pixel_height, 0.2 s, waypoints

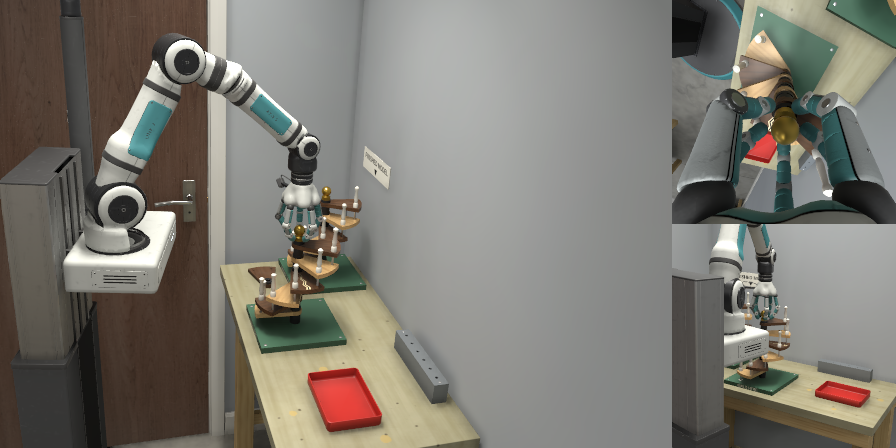R -53 734 1701, 0 100 0, 96 0 -27, 43, tips 0 -30 146, 26 -8 147, 17 24 147, -17 24 147, -28 -9 146. Base. Camera 1017, 3 38 92, 100 -7 0

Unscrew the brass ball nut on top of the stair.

R298232283500553500492t500504500i496501500m497496500r503496500l504501500 B500500500
